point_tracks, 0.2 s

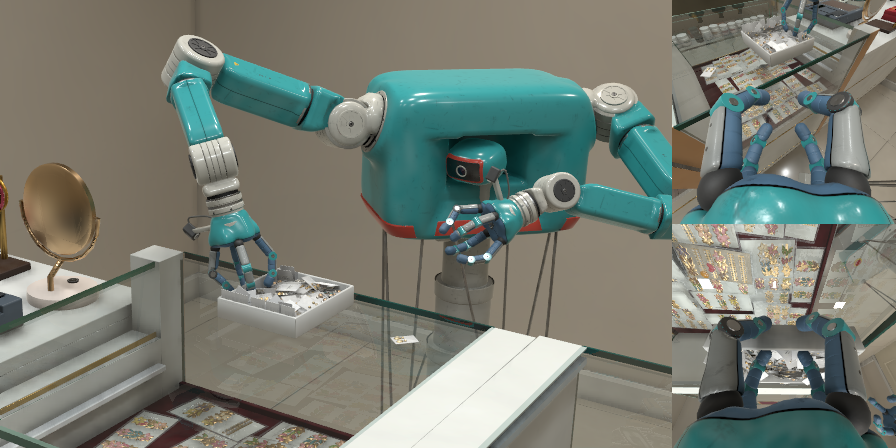R -146 102 1855, 25 96 13, 94 -27 20, 46, tips 0 -27 123, 26 0 123, 0 33 123, -31 0 123. L 205 33 1942, -87 42 -25, -48 -81 34, 44, tips 0 29 123, 29 0 124, 0 -29 123, -28 0 123. Camera 1640, 3 -95 -30
0: (227.6, 215.1, 1.839)
1: (227.5, 290.4, 1.849)
2: (265.8, 278.9, 1.862)
3: (0.000, -0.027, 0.123)
4: (0.026, 0.000, 0.123)
5: (0.000, 0.033, 0.123)
6: (-0.031, 0.000, 0.123)
10: (511.0, 213.3, 1.971)
11: (443.6, 227.0, 1.953)
12: (462.8, 257.3, 1.931)
13: (0.000, 0.029, 0.123)
14: (0.029, 0.000, 0.124)
15: (0.000, -0.029, 0.123)
16: (-0.028, 0.000, 0.123)

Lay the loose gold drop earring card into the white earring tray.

0: (227.8, 201.8, 1.833)
1: (228.4, 277.2, 1.842)
2: (265.6, 266.2, 1.855)
3: (0.000, -0.026, 0.123)
5: (0.000, 0.030, 0.123)
6: (-0.028, 0.000, 0.123)
10: (511.1, 213.3, 1.972)
11: (443.7, 226.9, 1.953)
12: (462.9, 257.3, 1.931)
15: (0.000, -0.030, 0.123)
